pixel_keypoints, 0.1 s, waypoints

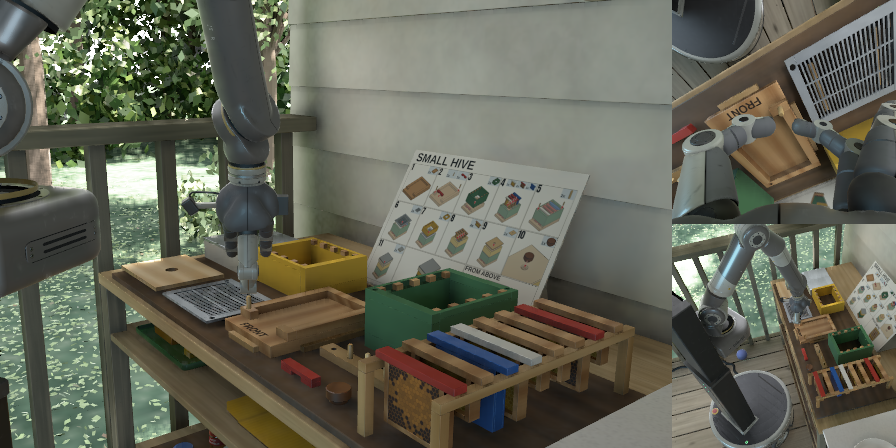R -145 98 1147, -3 94 33, -11 -33 94, 20, tips 0 -23 157, 30 123 159, 0 20 160, -30 122 159. Base. Camera 445, 0 -97 -23

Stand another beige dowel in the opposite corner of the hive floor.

R412484500412595498412579502t500500500i500502498m500500500r500502498 B500500500
